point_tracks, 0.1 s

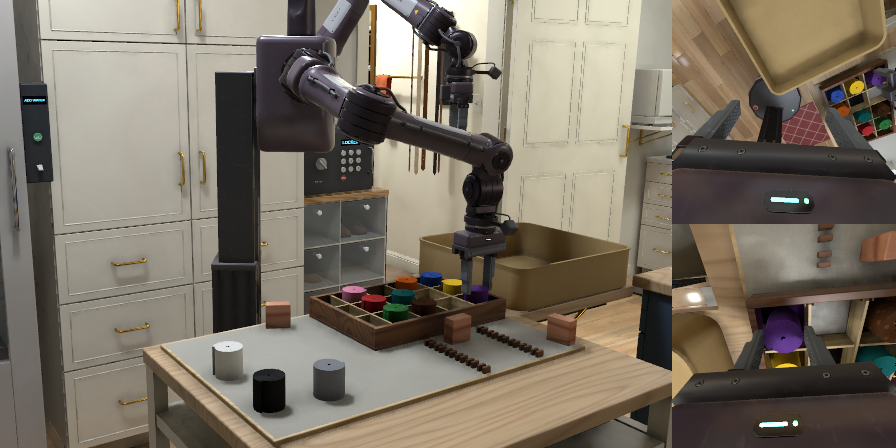R 297 131 1553, -2 98 21, -83 10 -55, 50. L 299 -226 1810, -1 98 21, 2 21 -98, 110. Base. Camera 523, 1 -98 -21
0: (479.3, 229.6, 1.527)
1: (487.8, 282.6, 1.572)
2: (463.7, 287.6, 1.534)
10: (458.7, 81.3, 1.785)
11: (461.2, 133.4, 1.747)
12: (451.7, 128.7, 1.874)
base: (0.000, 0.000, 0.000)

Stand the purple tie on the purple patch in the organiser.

0: (479.2, 233.0, 1.529)
1: (486.5, 286.1, 1.571)
2: (465.0, 290.6, 1.537)
10: (458.6, 81.3, 1.785)
11: (461.2, 133.4, 1.747)
12: (451.7, 128.8, 1.874)
